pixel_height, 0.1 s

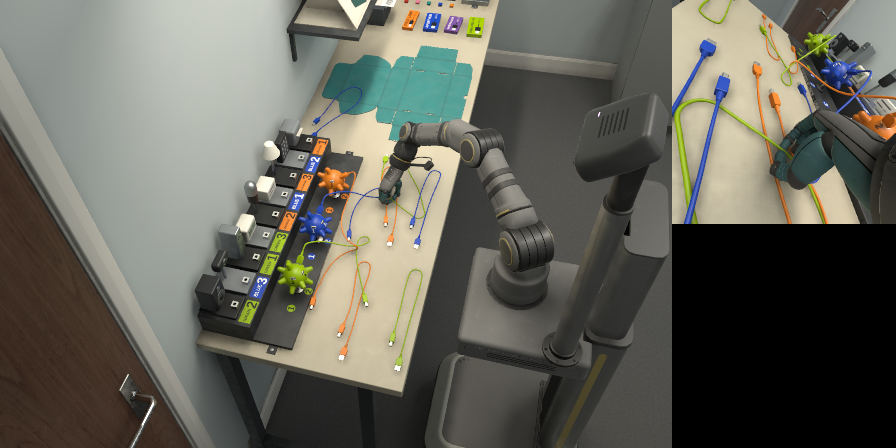R 64 1494 1324, 5 100 -6, -79 0 -61, 0, tips 14 31 91, 16 45 92, 5 36 62. Base. Camera 1491, -5 77 64, 100 7 0

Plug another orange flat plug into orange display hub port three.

R390201000500500500500t500503500i501496499m500501500 B500500500
